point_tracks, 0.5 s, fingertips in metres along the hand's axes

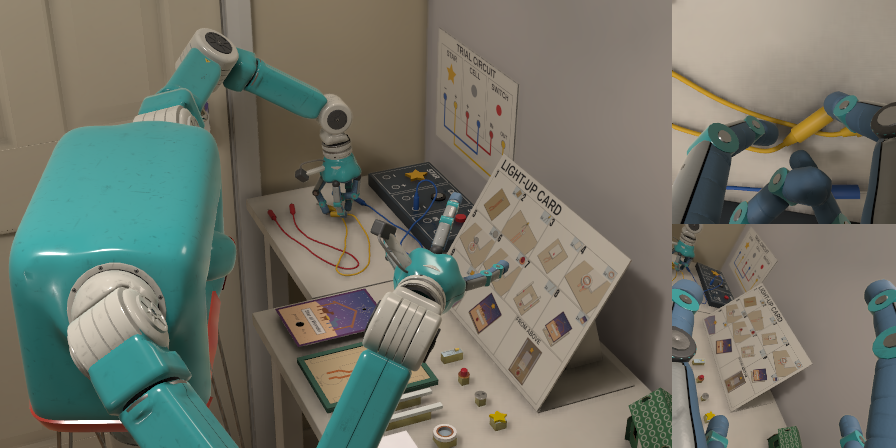R 136 36 1400, 30 -38 88, 94 24 -22, 126, tips 0 -73 123, 72 0 123, 0 72 123, -72 0 123. L 20 -31 2342, 13 89 44, -95 -2 32, 13, tips 0 43 123, 15 0 123, 0 17 79, -15 0 123. Base. Camera 1159, -2 -87 -50
0: (421.6, 293.3, 1.295)
1: (388.3, 237.7, 1.416)
2: (501.2, 266.7, 1.384)
3 thumb: (0.000, -0.073, 0.123)
4 index: (0.072, 0.000, 0.123)
5 middle: (0.000, 0.072, 0.123)
6 ring: (-0.072, 0.000, 0.123)
10: (337.3, 155.7, 2.288)
11: (337.1, 208.0, 2.347)
12: (352.0, 208.3, 2.337)
13 thumb: (0.000, 0.043, 0.123)
14 index: (0.015, 0.000, 0.123)
15 middle: (0.000, 0.017, 0.079)
16 ring: (-0.015, 0.000, 0.123)
base: (0.000, 0.000, 0.000)

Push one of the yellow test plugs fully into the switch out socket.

0: (421.6, 293.4, 1.295)
1: (388.4, 237.8, 1.416)
2: (501.3, 266.8, 1.384)
10: (337.0, 156.0, 2.295)
11: (337.5, 207.9, 2.354)
12: (351.5, 208.9, 2.341)
15 middle: (0.000, 0.017, 0.080)
